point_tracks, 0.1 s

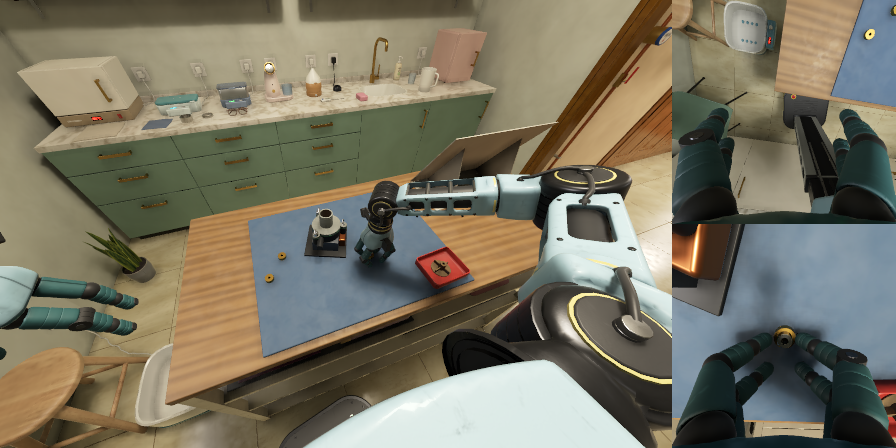R 110 97 667, 0 68 73, 92 -28 26, 23, tips 19 -20 131, 19 19 131, -19 20 131, -19 -20 131. L -330 138 266, 0 69 73, 88 -34 33, 112, tips 19 66 131, 19 -66 131, -19 -66 131, -19 66 131. Base. Head -28 47. Camera 585, 0 -69 -73
0: (377.7, 228.8, 0.579)
1: (365.5, 257.8, 0.661)
2: (378.2, 253.3, 0.673)
3: (0.019, -0.020, 0.131)
4: (0.019, 0.019, 0.131)
5: (-0.019, 0.020, 0.131)
6: (-0.019, -0.020, 0.131)
10: (-77.0, 292.7, 0.179)
11: (123.5, 313.0, 0.288)
12: (-19.6, 370.3, 0.245)
13: (0.019, 0.066, 0.131)
14: (0.019, -0.066, 0.131)
15: (-0.019, -0.066, 0.131)
16: (-0.019, 0.066, 0.131)
base: (0.000, 0.000, 0.000)
head: (-0.494, 0.812)

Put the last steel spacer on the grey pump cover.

0: (377.6, 228.9, 0.580)
1: (366.9, 257.4, 0.663)
2: (376.6, 253.9, 0.672)
3: (0.019, -0.015, 0.131)
4: (0.019, 0.014, 0.131)
5: (-0.019, 0.016, 0.131)
6: (-0.019, -0.016, 0.131)
10: (-77.4, 293.0, 0.179)
11: (123.4, 313.1, 0.288)
12: (-19.8, 370.6, 0.245)
head: (-0.491, 0.812)
